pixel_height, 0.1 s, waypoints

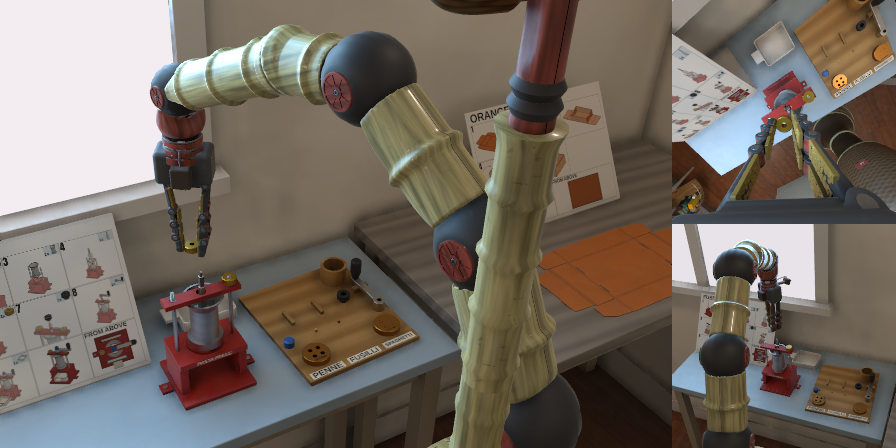R -222 803 1154, 0 100 0, 100 0 -1, 25. Camera 1118, 2 55 83, 100 -3 0

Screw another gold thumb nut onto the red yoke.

R173282255499442500475
